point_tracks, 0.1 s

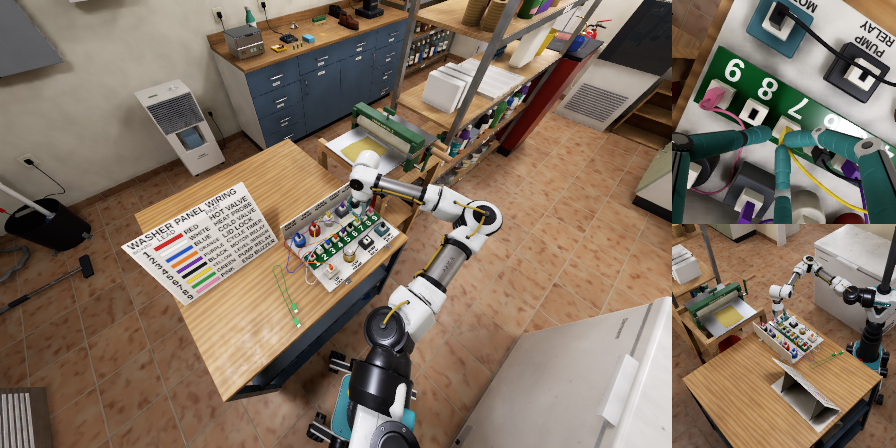R 98 -33 1012, -2 56 83, -75 54 -38, 10, tips 0 -20 199, 6 2 198, -6 2 198. Base. Head -71 56. Camera 902, 0 -56 -83
0: (360.4, 197.5, 0.913)
1: (359.9, 213.7, 1.018)
2: (355.0, 217.2, 1.006)
3: (0.000, -0.020, 0.199)
4: (0.006, 0.002, 0.198)
5: (-0.006, 0.002, 0.198)
base: (0.000, 0.000, 0.000)
head: (-1.246, 0.975)

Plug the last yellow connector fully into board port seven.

0: (360.2, 200.0, 0.928)
1: (360.0, 215.7, 1.032)
2: (355.0, 219.4, 1.020)
3: (0.000, -0.021, 0.199)
4: (0.007, 0.003, 0.200)
5: (-0.003, 0.005, 0.200)
